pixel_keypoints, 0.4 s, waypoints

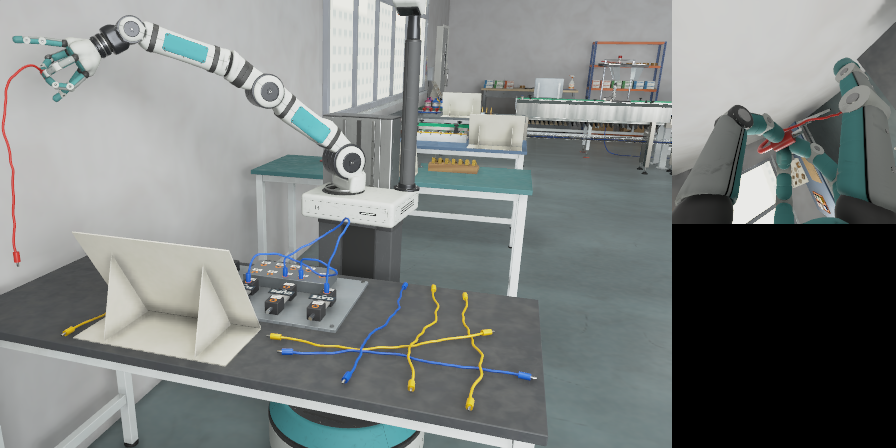R -744 -373 1433, -78 57 -28, 62 60 -52, 11, tips 0 -14 132, 89 -29 145, 9 11 132, -8 11 132, -97 -31 142. Base. Camera 1499, 1 -96 -29

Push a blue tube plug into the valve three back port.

R250246500207276498209282502t500514490i500500500m501487493r503483486l500500500 B501500500
